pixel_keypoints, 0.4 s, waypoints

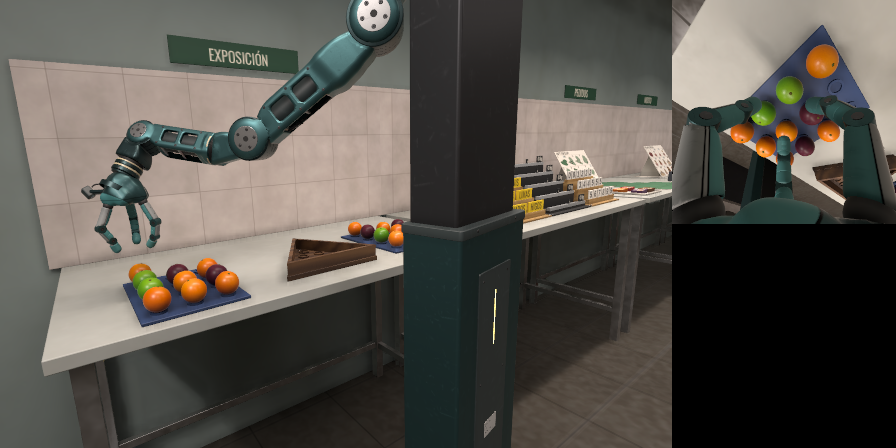R -468 41 865, 6 97 24, 60 -23 77, 60, tips 0 -39 153, 33 19 153, -33 19 153. Base. Camera 323, -4 -98 -19

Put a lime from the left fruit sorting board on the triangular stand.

R296451526283532522323521515t500500500i501500500m499500500 B500500500
